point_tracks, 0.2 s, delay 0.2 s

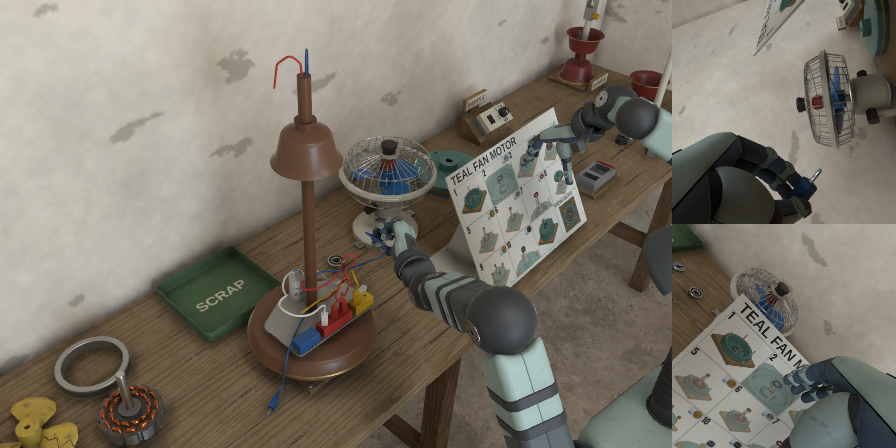R 416 -108 1353, 0 79 61, -60 -49 63, 81, tips 13 -10 103, 18 89 104, 3 90 105, -11 90 102. L 84 28 1360, -67 -3 74, -33 91 -26, 7, tips 13 -30 105, 20 -50 105, 6 -49 106, -8 -36 47. Camera 1060, 0 -79 -61
0: (559.3, 113.3, 1.279)
1: (568.3, 179.2, 1.321)
2: (527.5, 156.7, 1.385)
3: (0.013, -0.010, 0.103)
4: (0.018, 0.089, 0.104)
5: (0.003, 0.090, 0.105)
6: (-0.011, 0.090, 0.102)
10: (424.3, 240.3, 1.271)
11: (375.3, 243.3, 1.356)
12: (379.6, 231.0, 1.364)
13: (0.013, -0.030, 0.105)
14: (0.020, -0.050, 0.105)
15: (0.006, -0.049, 0.106)
16: (-0.008, -0.036, 0.047)

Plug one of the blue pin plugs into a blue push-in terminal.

0: (559.3, 113.3, 1.279)
1: (568.3, 179.2, 1.321)
2: (527.4, 156.7, 1.385)
10: (429.8, 257.4, 1.241)
11: (379.1, 240.4, 1.320)
12: (385.1, 232.3, 1.325)
13: (0.015, -0.049, 0.097)
14: (0.019, -0.042, 0.102)
15: (0.005, -0.038, 0.101)
